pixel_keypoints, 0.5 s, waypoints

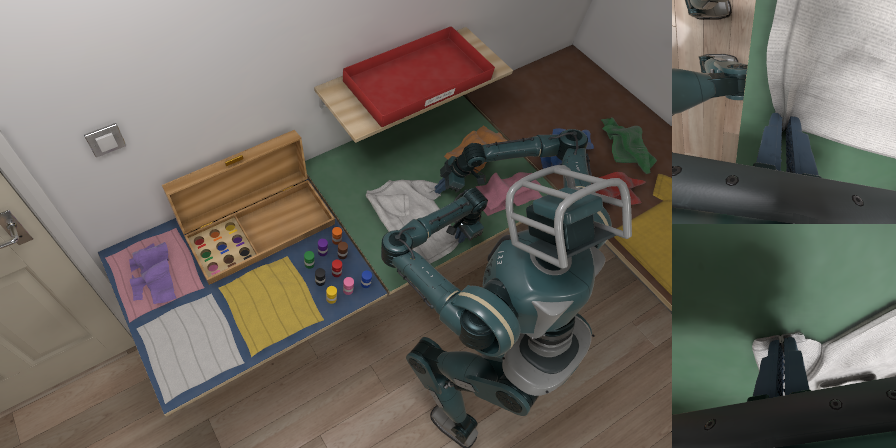R 358 -123 1930, -40 47 79, -7 84 -54, 4. L 410 44 1828, -2 54 84, -50 -73 46, 7. Base. Camera 1570, 2 -54 -84

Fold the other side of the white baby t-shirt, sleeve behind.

R620416497601439499601450496 L629489500620516499624521501 B500500500
